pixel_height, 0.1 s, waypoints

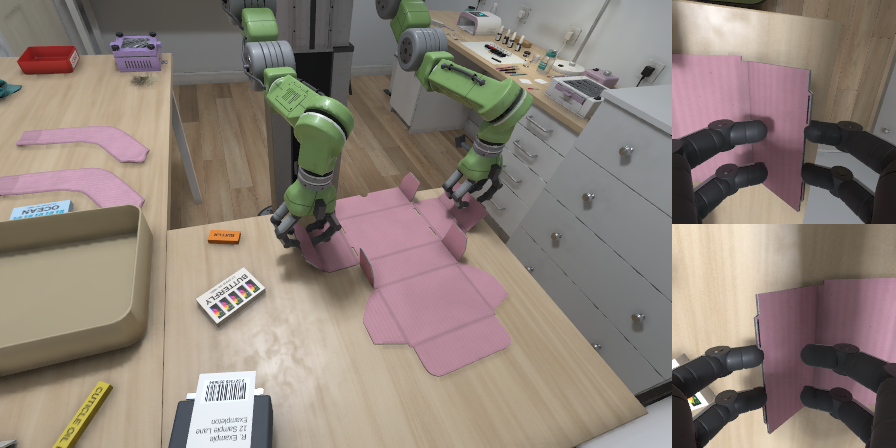R -25 522 462, -12 99 -5, 92 13 37, 25, tips 18 -21 131, 18 20 131, -18 20 131, -18 -21 131. L 367 525 621, 8 100 3, 92 -9 37, 25, tips 19 21 131, 18 -20 130, -18 -20 130, -18 22 131. Base. Camera 566, 6 71 70, 100 -8 0

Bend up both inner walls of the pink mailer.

R306236046499500504496t500503499i500500501m500500500r500504500 L463199044502500495497t500497499i500500500m500500500r500496499 B500500500
